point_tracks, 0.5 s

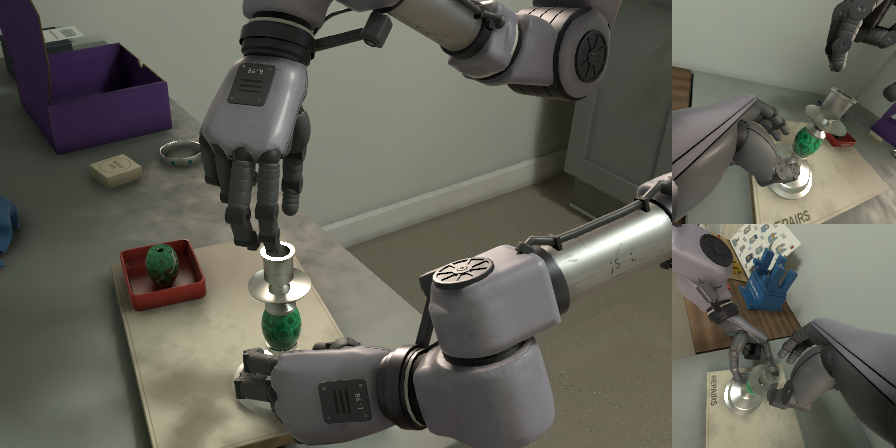R -52 -4 689, 2 86 51, -32 49 -81, 48, tips 15 15 124, 23 78 125, 5 78 125, -11 40 66, -27 37 59. L -42 124 726, -30 1 95, 94 -16 30, 45, tips 15 -17 124, 23 -77 125, 5 -77 125, -11 -40 66, -27 -38 60. Base. Camera 562, 0 -85 -52
0: (266.8, 89.6, 0.628)
1: (289.9, 200.5, 0.717)
2: (260.7, 238.1, 0.662)
3: (0.015, 0.015, 0.124)
4: (0.023, 0.078, 0.125)
5: (0.005, 0.078, 0.125)
6: (-0.011, 0.040, 0.066)
7: (-0.027, 0.037, 0.059)
10: (327.8, 380.5, 0.612)
11: (322.9, 349.5, 0.736)
12: (255.9, 364.3, 0.716)
13: (0.015, -0.017, 0.124)
14: (0.023, -0.077, 0.125)
15: (0.005, -0.077, 0.125)
16: (-0.011, -0.040, 0.066)
17: (-0.027, -0.038, 0.060)
base: (0.000, 0.000, 0.000)

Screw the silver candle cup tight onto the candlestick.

0: (226.6, 35.9, 0.680)
1: (287.6, 146.1, 0.753)
2: (255.3, 176.6, 0.698)
6: (-0.011, 0.041, 0.065)
10: (343.1, 346.3, 0.550)
11: (338.5, 318.1, 0.674)
12: (265.1, 332.4, 0.656)
16: (-0.012, -0.040, 0.066)
